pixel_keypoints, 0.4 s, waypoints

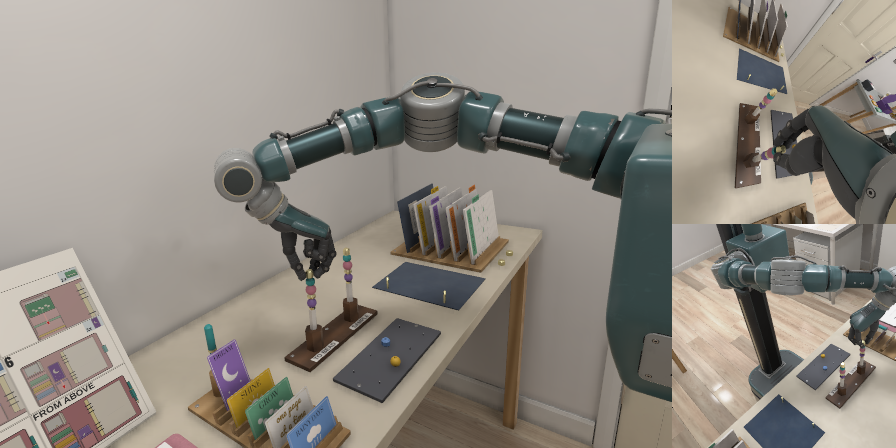R -48 84 761, 7 94 33, 91 -19 36, 9, tips 14 33 125, 24 54 125, 6 59 125, -10 42 56, -22 41 51. Base. Camera 480, -8 -94 -32

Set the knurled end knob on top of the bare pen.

R466473497465576480480560514t501492500i500512500m500508500r500499506l500498505 B500500500
